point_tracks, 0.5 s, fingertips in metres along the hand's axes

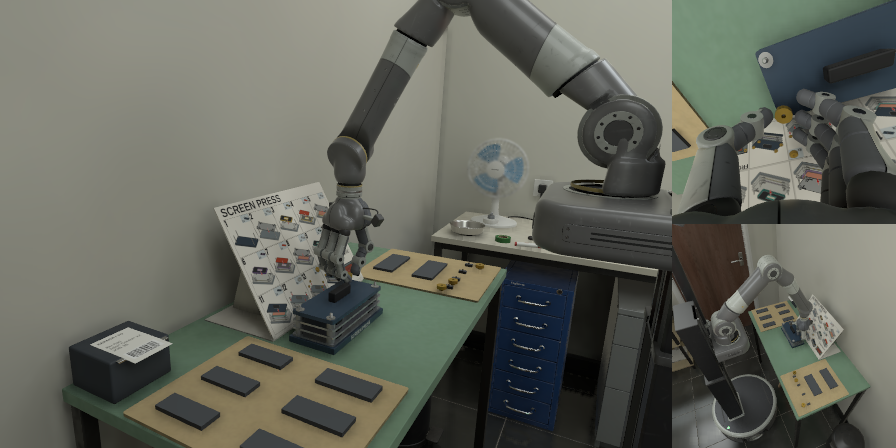R 26 107 1138, -2 97 25, -77 14 -62, 30, tips 0 -27 176, 30 25 178, 0 25 178, -30 25 178. Base. Camera 481, 2 -97 -24
0: (347.5, 219.0, 1.109)
1: (353.8, 266.0, 1.154)
2: (338.0, 270.1, 1.123)
3 thumb: (0.000, -0.027, 0.176)
4 index: (0.030, 0.025, 0.178)
5 middle: (0.000, 0.025, 0.178)
6 ring: (-0.030, 0.025, 0.178)
base: (0.000, 0.000, 0.000)

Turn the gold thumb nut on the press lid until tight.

0: (347.3, 219.6, 1.110)
1: (344.9, 265.3, 1.163)
2: (347.5, 272.2, 1.115)
3 thumb: (0.000, -0.028, 0.175)
